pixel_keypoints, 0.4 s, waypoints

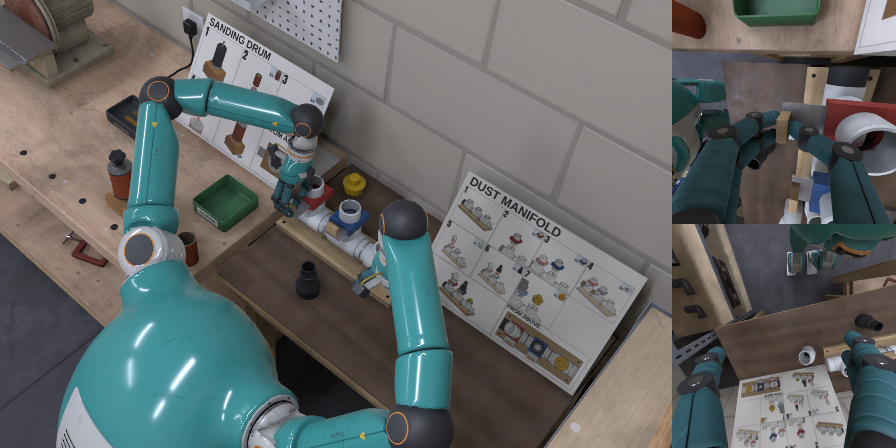R 92 150 1373, -4 64 76, -62 -62 49, 126, tips 0 -75 146, 12 74 147, -12 74 147. L -101 -39 1782, -17 73 66, 65 -42 64, 6, tips 0 12 144, 12 -12 146, -12 -11 146. Base. Camera 1478, 4 -65 -76

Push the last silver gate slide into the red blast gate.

R559565500 L462410500459468501449477498t500505500i500495500m500495500
